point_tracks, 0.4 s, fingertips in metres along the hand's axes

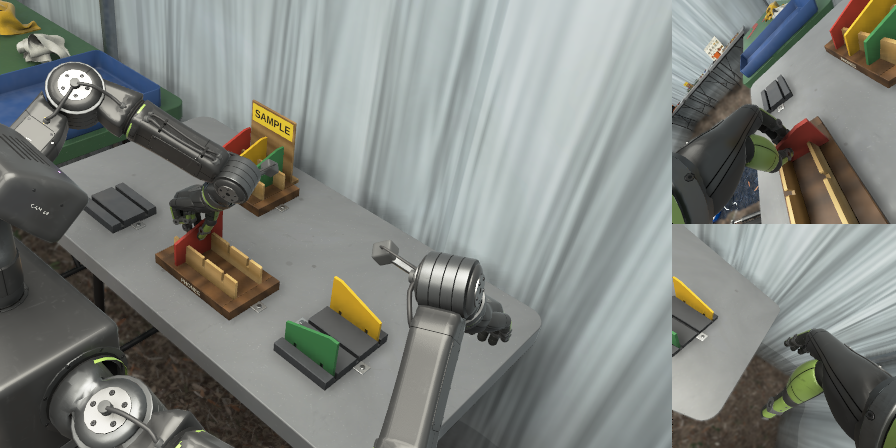R 162 174 974, -10 80 59, 65 -40 65, 96, tips 15 -12 123, 21 106 124, 4 106 125, -13 107 122, -28 104 102. L -269 14 1386, -17 77 62, 73 52 -44, 0, tips 14 -38 123, 24 -53 125, 5 -54 125, -10 -43 56, -22 -42 51. Base. Camera 945, 11 -80 -60
0: (472.0, 284.2, 0.903)
1: (429.0, 372.1, 0.937)
2: (475.1, 328.8, 1.012)
3 thumb: (0.015, -0.012, 0.123)
4 index: (0.021, 0.106, 0.124)
5 middle: (0.004, 0.106, 0.125)
6 ring: (-0.013, 0.107, 0.122)
7 little: (-0.028, 0.104, 0.102)
10: (200.7, 180.9, 1.312)
11: (200.6, 233.1, 1.382)
12: (193.9, 227.7, 1.391)
13 thumb: (0.014, -0.038, 0.123)
14 index: (0.024, -0.053, 0.125)
15 middle: (0.005, -0.054, 0.125)
16 ring: (-0.010, -0.043, 0.056)
17 little: (-0.022, -0.042, 0.051)
base: (0.000, 0.000, 0.000)

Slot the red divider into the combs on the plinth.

0: (472.2, 283.8, 0.904)
1: (429.2, 371.6, 0.938)
2: (475.2, 328.4, 1.013)
10: (201.0, 181.4, 1.314)
11: (201.6, 234.4, 1.382)
12: (193.2, 227.6, 1.393)
13 thumb: (0.014, -0.034, 0.124)
14 index: (0.024, -0.057, 0.125)
15 middle: (0.005, -0.057, 0.125)
17 little: (-0.021, -0.042, 0.051)
